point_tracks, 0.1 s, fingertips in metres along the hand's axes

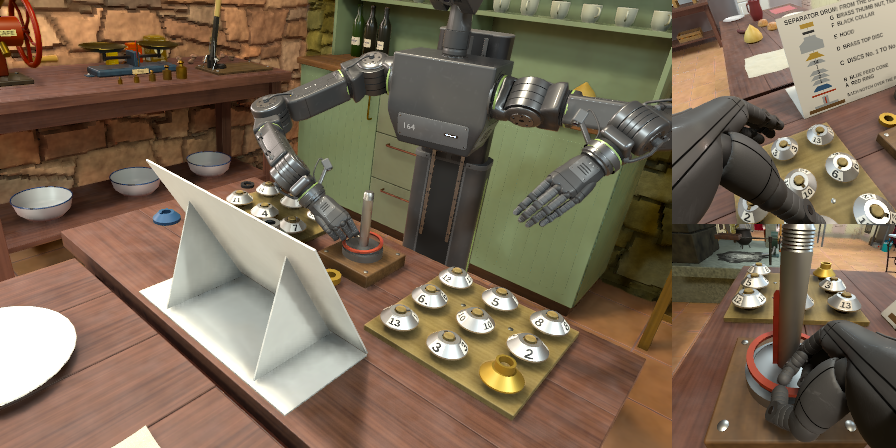R 40 24 1139, 50 63 60, 47 39 -79, 0, tips 15 30 91, 16 44 92, 6 37 57, -8 35 50, -18 34 46. L 343 -33 873, -43 60 68, 67 -29 68, 81, tips 13 10 103, 18 -89 104, 3 -90 105, -11 -90 102, -24 -88 86. Base. Camera 1346, 8 -89 -45
0: (325.6, 198.9, 1.067)
1: (350.3, 231.7, 1.147)
2: (354.6, 235.2, 1.131)
3 thumb: (0.015, 0.030, 0.091)
4 index: (0.016, 0.044, 0.092)
5 middle: (0.006, 0.037, 0.057)
6 ring: (-0.008, 0.035, 0.050)
7 little: (-0.018, 0.034, 0.046)
10: (584.4, 156.9, 0.792)
11: (542.5, 196.8, 0.907)
12: (519.4, 211.9, 0.838)
13 thumb: (0.013, 0.010, 0.103)
14 index: (0.018, -0.089, 0.104)
15 middle: (0.003, -0.090, 0.105)
16 ring: (-0.011, -0.090, 0.102)
17 little: (-0.024, -0.088, 0.086)
base: (0.000, 0.000, 0.000)

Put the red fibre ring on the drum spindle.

0: (326.3, 201.4, 1.071)
1: (350.8, 234.0, 1.151)
2: (355.2, 237.6, 1.135)
3 thumb: (0.015, 0.032, 0.089)
4 index: (0.017, 0.041, 0.090)
5 middle: (0.005, 0.037, 0.057)
6 ring: (-0.008, 0.035, 0.051)
7 little: (-0.018, 0.034, 0.045)
